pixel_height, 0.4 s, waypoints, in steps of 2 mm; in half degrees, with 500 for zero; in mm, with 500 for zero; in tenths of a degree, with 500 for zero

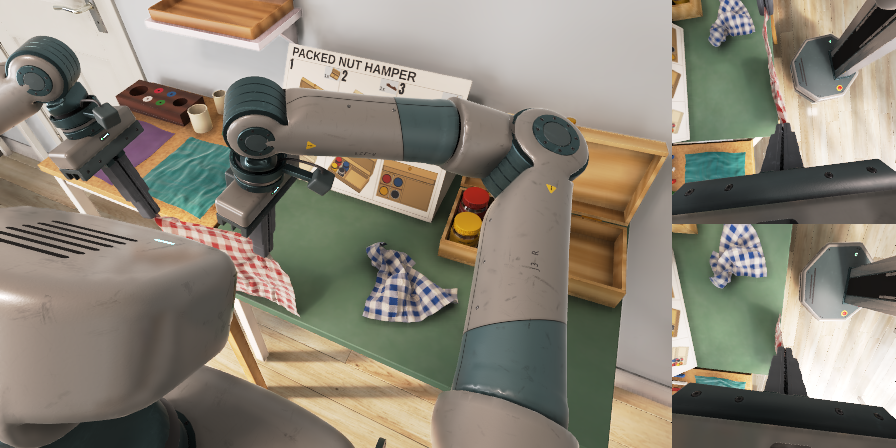R -145 535 434, -16 98 9, -47 0 -88, 2. L -354 532 522, 20 98 -8, -39 0 -92, 2. Base. Camera 1569, -4 75 66, 100 5 0

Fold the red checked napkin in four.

R261250521501490503498 L140211522500501501498 B500500500
